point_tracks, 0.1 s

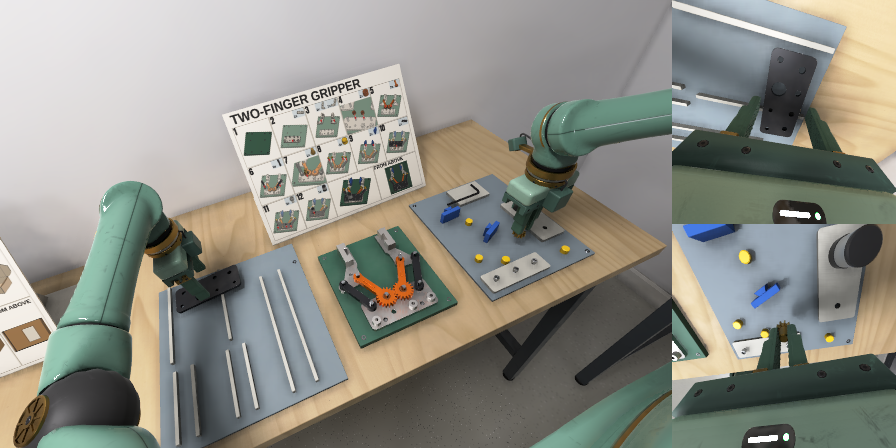R 363 2 626, 10 68 72, 90 -38 23, 11. L -273 112 645, 20 65 74, -39 -64 67, 64. Base. Camera 556, -10 -69 -72
0: (544.3, 175.1, 0.539)
1: (515.4, 227.0, 0.622)
2: (527.7, 220.9, 0.629)
10: (164.0, 242.7, 0.557)
11: (197.1, 263.7, 0.673)
12: (201.5, 295.2, 0.618)
base: (0.000, 0.000, 0.000)

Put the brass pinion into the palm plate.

0: (518.1, 186.7, 0.520)
1: (494.5, 237.6, 0.604)
2: (502.4, 233.2, 0.609)
10: (163.9, 242.8, 0.557)
11: (197.0, 263.7, 0.673)
12: (201.4, 295.3, 0.617)
